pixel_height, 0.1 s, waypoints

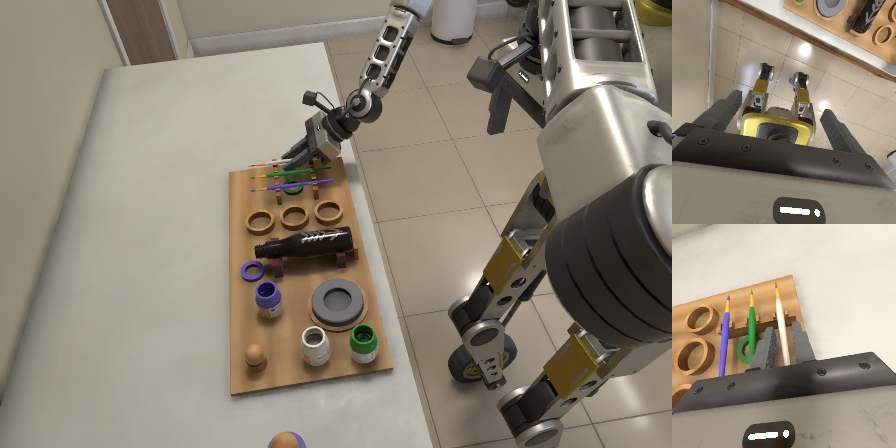R -142 723 851, -81 57 -12, -15 1 99, 24. L 198 392 460, 0 100 0, -29 0 96, 110. Base. Camera 763, -4 74 67, 100 5 0

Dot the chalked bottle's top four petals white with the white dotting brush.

R288161040500501501476 L521153371 B500500500
